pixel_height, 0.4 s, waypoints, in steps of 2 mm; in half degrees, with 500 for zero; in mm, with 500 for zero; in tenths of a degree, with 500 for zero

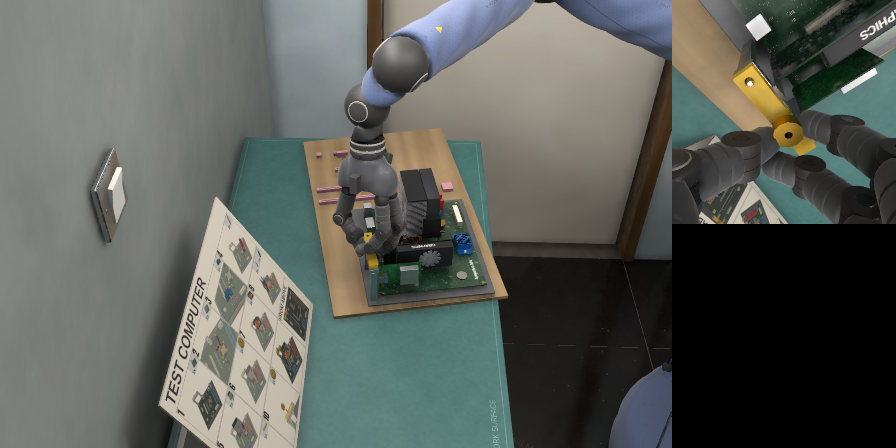R 28 1013 1070, -1 96 -27, 85 -13 -51, 0, tips 0 -14 176, 15 19 178, -15 -5 171. Base. Camera 1939, -2 67 74, 100 3 0

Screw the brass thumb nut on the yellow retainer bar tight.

R367245463501502501509t500494500i500505500m500507501 B500500501
